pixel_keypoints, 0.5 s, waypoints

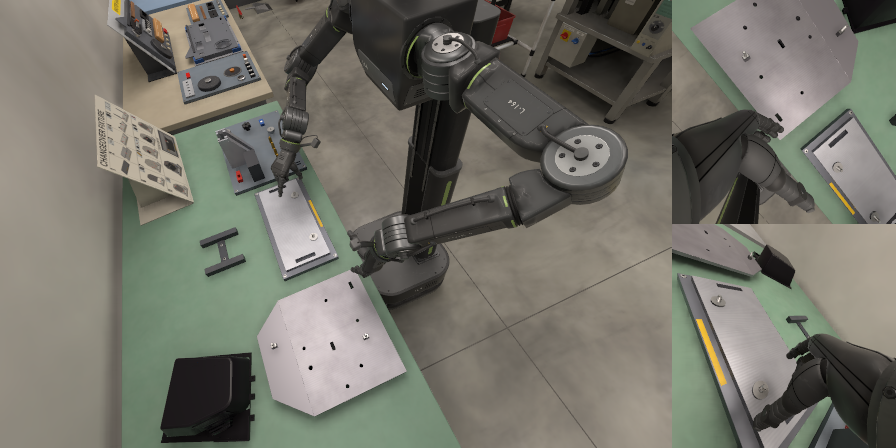R -147 -126 1013, 13 62 78, -61 66 -43, 57, tips 14 -7 104, 12 88 104, 5 37 62, -8 33 56, -18 33 50. L 42 70 777, -48 -26 84, -13 -92 -37, 81, tips 13 11 103, 17 -89 104, 3 -90 105, -11 -90 102, -24 -88 86. Base. Camera 1701, -11 -57 -82

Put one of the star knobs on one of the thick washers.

R442382519458417515446435520t498508500i500484501m500500500r500500500l501499500 L545569500t500500500i500500500m500501500r500501500 B500500500
